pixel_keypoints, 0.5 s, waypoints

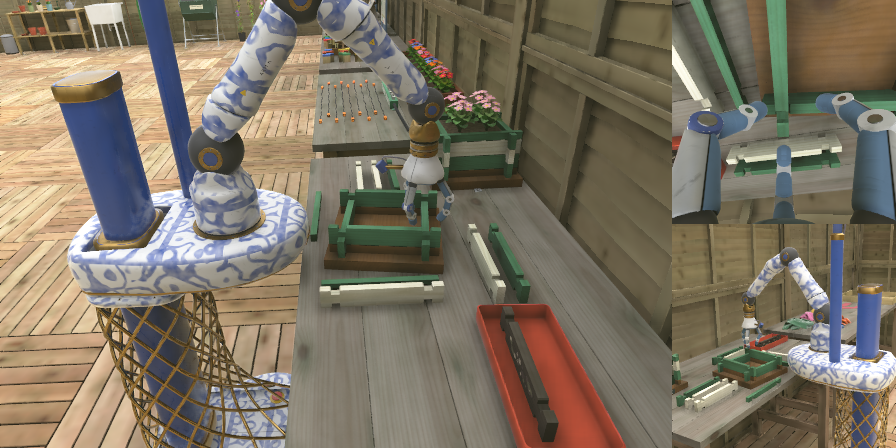R 194 -22 1084, 4 87 49, 65 -39 65, 63, tips 0 -28 147, 39 23 147, -39 22 146. Base. Camera 661, -5 -87 -49

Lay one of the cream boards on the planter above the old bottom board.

R633423495611499512646490479t500500500i500500500m500500500 B500500500
